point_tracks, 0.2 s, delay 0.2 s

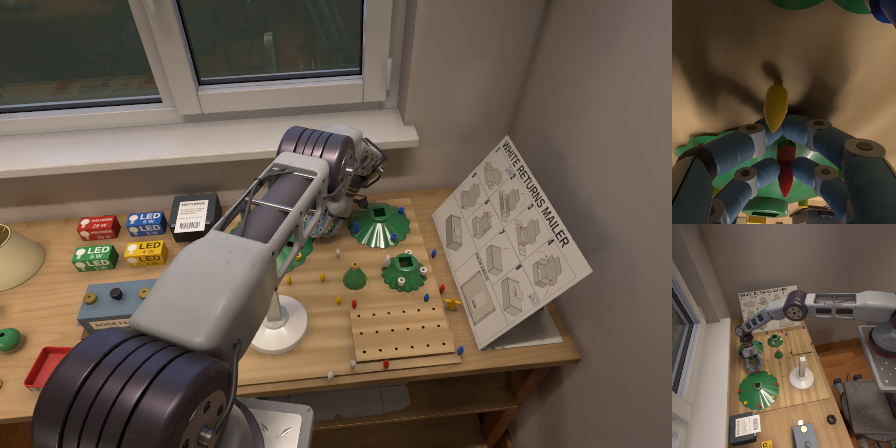R -53 16 1191, -51 68 52, 34 72 -60, 0, tips 18 -7 146, 18 6 146, -18 13 147, -18 -11 147. Base. Camera 908, -2 -69 -73
0: (338.4, 197.1, 1.128)
1: (314.0, 226.1, 1.197)
2: (316.4, 231.6, 1.185)
3: (0.018, -0.007, 0.146)
4: (0.018, 0.006, 0.146)
5: (-0.018, 0.013, 0.147)
6: (-0.018, -0.011, 0.147)
base: (0.000, 0.000, 0.000)

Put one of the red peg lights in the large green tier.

0: (338.3, 197.2, 1.128)
1: (313.4, 224.9, 1.200)
2: (317.0, 233.0, 1.182)
3: (0.018, -0.016, 0.147)
4: (0.018, 0.015, 0.147)
5: (-0.018, 0.015, 0.147)
6: (-0.018, -0.014, 0.147)
